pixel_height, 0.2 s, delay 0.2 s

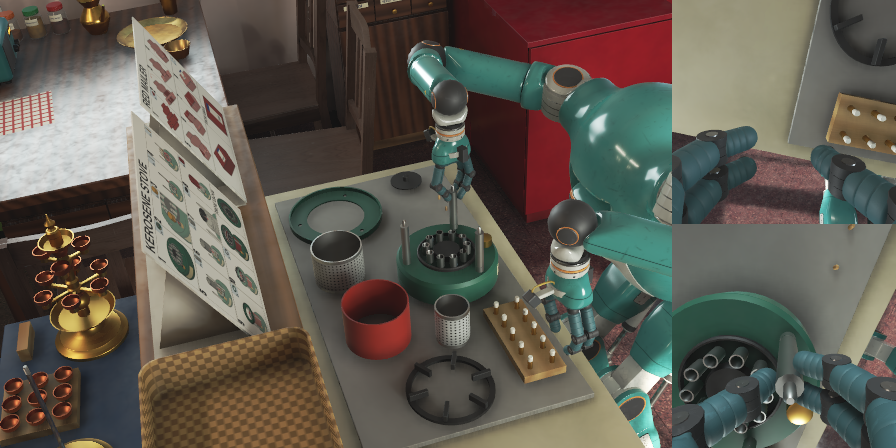R 138 1075 1515, -1 100 0, 81 1 58, 9, tips 0 -12 145, 12 14 147, -12 13 146. L 273 1032 1019, 1 100 0, -39 0 92, 35, tips 0 27 145, 12 -26 146, -12 -26 147. Base. Camera 1245, -6 60 80, 99 11 0

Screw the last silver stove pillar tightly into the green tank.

R451191171500580500491t500506498i500493498m500496498 L564334214500500500499t500500500i500500500m500500500 B500500500
